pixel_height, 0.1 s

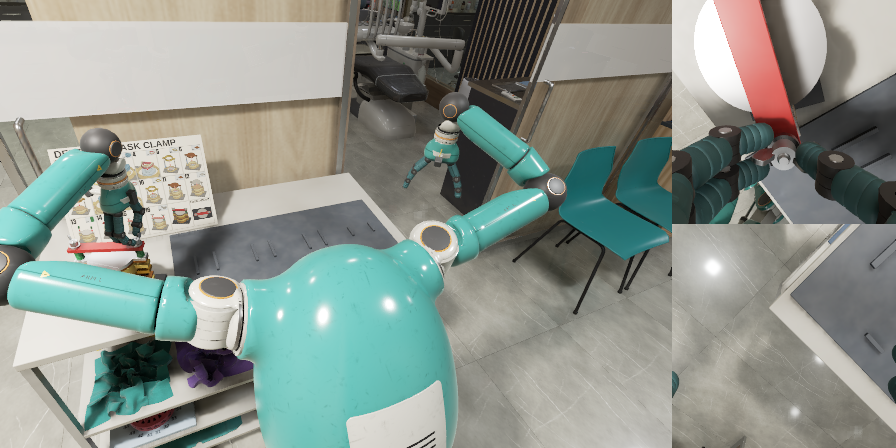R 318 548 908, 0 100 0, -95 0 31, 126, tips 0 -75 146, 12 74 147, -12 74 147. L -448 606 692, 0 100 0, 18 0 98, 14, tips 0 16 145, 12 -15 146, -12 -16 146. Base. Camera 810, 5 61 79, 100 -8 0

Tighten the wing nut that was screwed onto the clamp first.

R431186262 L131234204500509500501t500501501i500499501m500501500
